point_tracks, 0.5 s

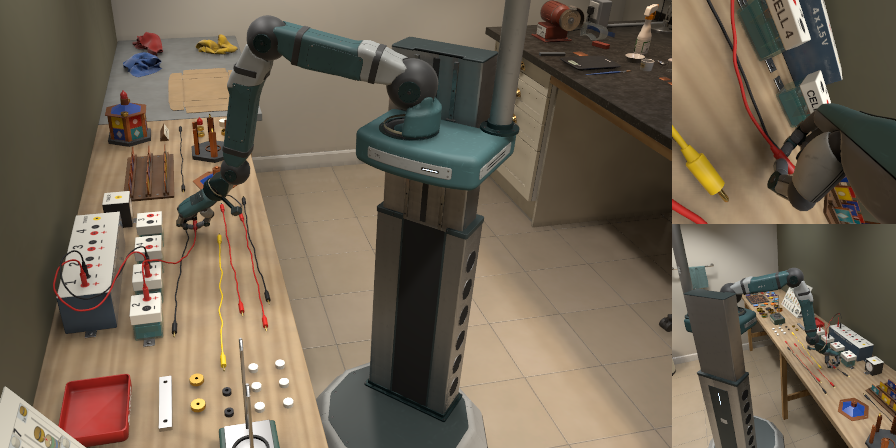R -389 11 1819, -13 60 79, -97 11 -24, 0, tips 18 35 106, 19 54 109, 7 43 65. Base. Camera 947, 1 -86 -50
0: (191.3, 199.5, 1.724)
1: (197.0, 226.5, 1.821)
2: (189.6, 227.3, 1.816)
3: (0.018, 0.035, 0.106)
4: (0.019, 0.054, 0.109)
5: (0.007, 0.043, 0.065)
base: (0.000, 0.000, 0.000)

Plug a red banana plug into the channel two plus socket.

0: (186.7, 175.6, 1.630)
1: (189.1, 210.6, 1.715)
2: (181.2, 210.3, 1.710)
3: (0.020, 0.050, 0.097)
4: (0.023, 0.036, 0.096)
5: (0.007, 0.045, 0.062)
